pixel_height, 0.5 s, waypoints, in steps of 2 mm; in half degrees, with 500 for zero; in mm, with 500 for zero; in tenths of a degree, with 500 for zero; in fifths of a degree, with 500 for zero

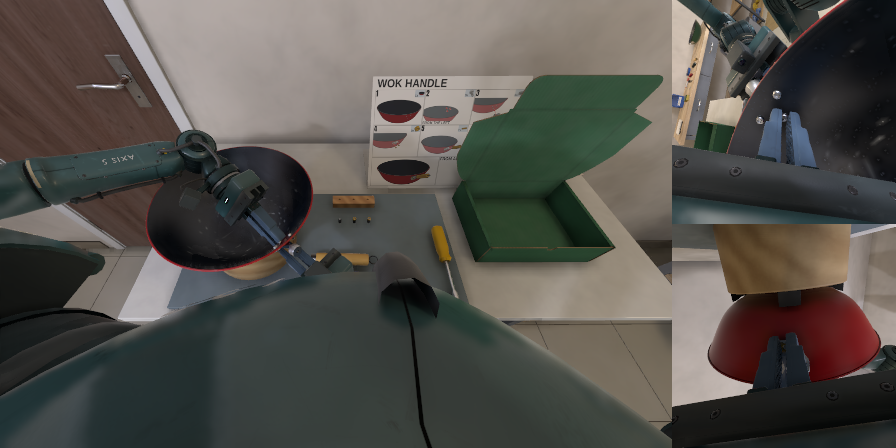R -92 415 227, -72 6 69, -68 13 -72, 7. L -116 397 247, 66 52 -54, -60 80 5, 7. Base. Head 12 55. Camera 1364, 0 82 57, 100 0 0

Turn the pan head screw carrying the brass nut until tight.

R287250474500500500493 L275236484499500500515 B499500500
